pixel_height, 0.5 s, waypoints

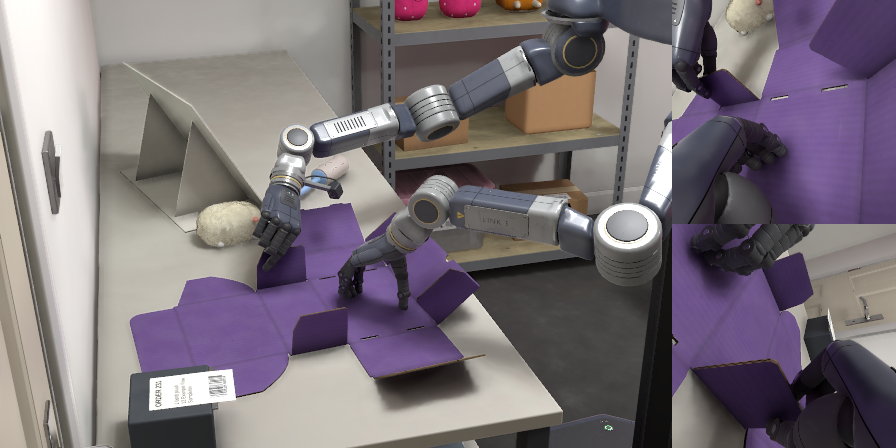R -147 741 1470, -48 82 -31, 31 -17 -94, 0, tips 15 39 124, 17 52 125, 7 45 63, -10 42 57, -22 42 51. L 51 775 1404, -1 100 0, 82 0 -58, 81, tips 15 1 125, 21 -94 125, 4 -95 125, -12 -95 121, -28 -95 107. Base. Camera 792, -1 41 91, 100 3 0

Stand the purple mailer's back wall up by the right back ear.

R276250073t503506498i501493497m500500500r500502499l500500500 L379294017500500499499t500499500i500500500m500501500r500500500l500500500 B500500500
